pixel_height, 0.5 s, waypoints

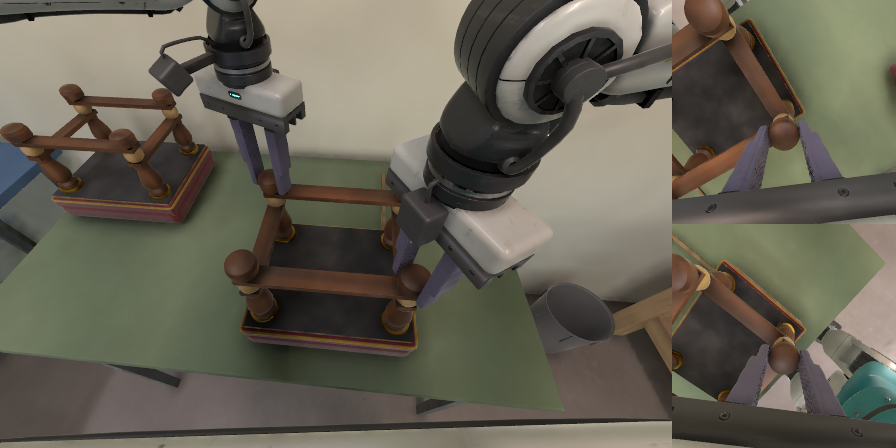R 98 313 156, 0 100 0, 44 0 -90, 40. L -106 313 336, 0 100 0, -89 0 47, 40. Base. Camera 540, 0 79 62, 100 0 0

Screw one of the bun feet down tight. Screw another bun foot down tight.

R413279227500636500490 L270179227499636500490 B500500500
